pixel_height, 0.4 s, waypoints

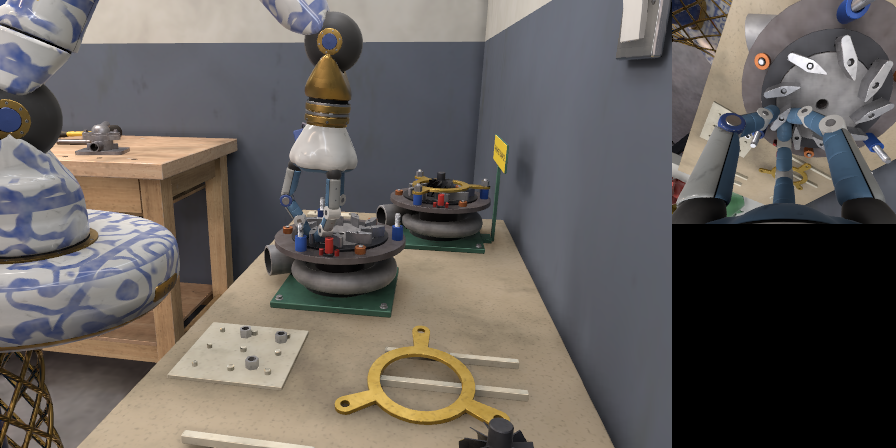R -26 213 694, -9 100 2, 99 9 -10, 7, tips 0 -14 147, 8 6 146, -9 6 145. Base. Camera 317, 0 28 96, 100 -1 0

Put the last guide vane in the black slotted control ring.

R316229104500501500506t500497500i503502500m497502500 B500500500
